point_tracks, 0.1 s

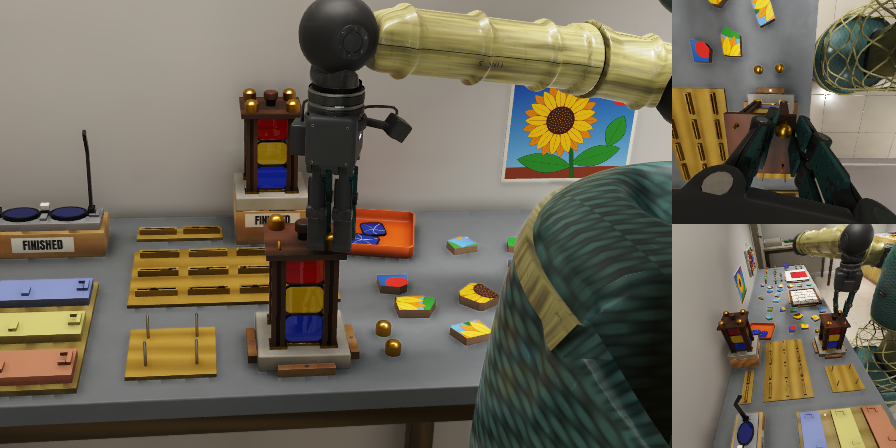R -5 7 1112, -3 92 39, -15 39 -91, 24. Base. Camera 1426, 3 -92 -40
0: (334.2, 131.2, 1.065)
1: (333.7, 221.5, 1.132)
2: (327.8, 236.2, 1.092)
base: (0.000, 0.000, 0.000)

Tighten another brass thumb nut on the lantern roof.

0: (334.2, 132.6, 1.066)
1: (333.8, 222.7, 1.133)
2: (327.8, 237.5, 1.093)
